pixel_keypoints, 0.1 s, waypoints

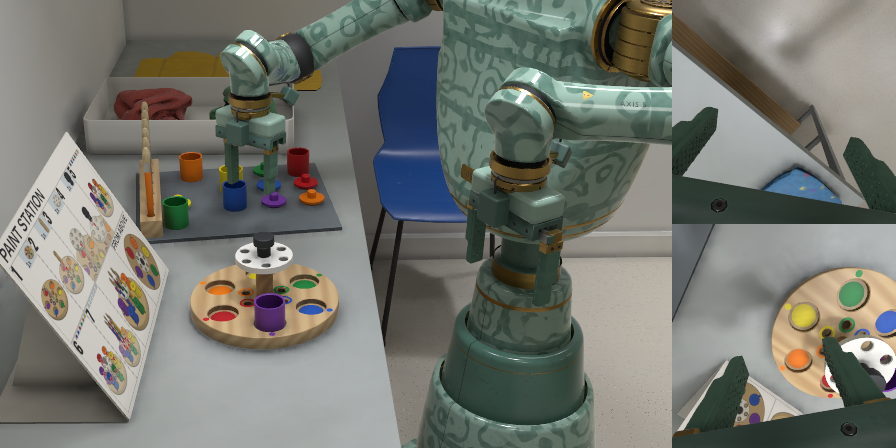R -142 -72 1613, -3 90 43, 84 25 -48, 65. L 207 59 1163, -2 89 45, 54 39 -75, 110. Base. Camera 843, 1 -89 -45

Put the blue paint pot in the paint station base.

R411325519392417518433432520 L679437500706608500635539500 B500500500
